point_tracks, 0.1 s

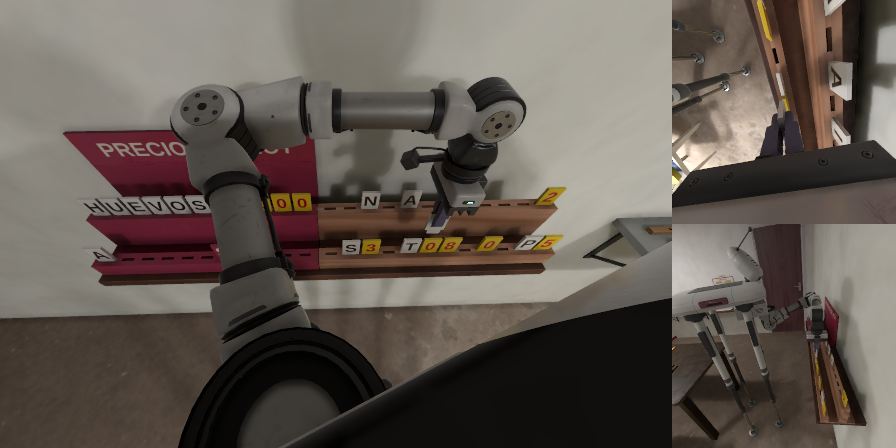R 206 -11 512, 1 62 79, -2 -79 62, 5. Base. Head -23 52. Camera 1428, 0 -61 -79
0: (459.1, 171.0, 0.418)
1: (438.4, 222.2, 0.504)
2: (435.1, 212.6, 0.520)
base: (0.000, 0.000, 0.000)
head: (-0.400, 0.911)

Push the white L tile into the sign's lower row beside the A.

0: (425.8, 171.9, 0.417)
1: (410.3, 222.1, 0.505)
2: (408.3, 214.4, 0.517)
head: (-0.398, 0.911)
